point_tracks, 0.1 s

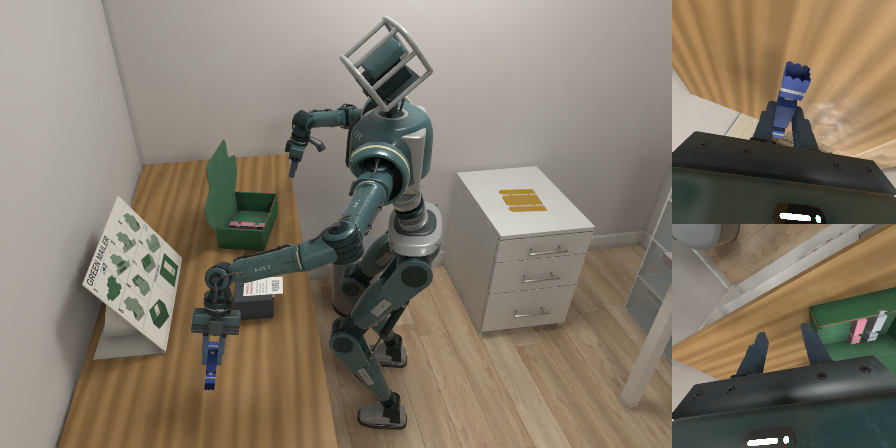R -160 -200 2013, -23 79 56, -10 56 -82, 47. L -301 328 1303, -14 98 16, 97 10 22, 23. Base. Camera 1119, -1 -83 -56
0: (298.4, 141.6, 1.945)
1: (293.7, 165.5, 2.040)
2: (290.7, 174.0, 1.985)
10: (216.1, 310.9, 1.284)
11: (220.2, 358.4, 1.308)
12: (202.0, 357.6, 1.298)
base: (0.000, 0.000, 0.000)

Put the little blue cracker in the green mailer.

0: (298.5, 141.5, 1.944)
1: (293.7, 165.4, 2.040)
2: (290.7, 173.9, 1.985)
10: (216.2, 311.0, 1.284)
11: (219.7, 358.4, 1.307)
12: (202.6, 357.7, 1.299)
base: (0.004, -0.022, 0.024)
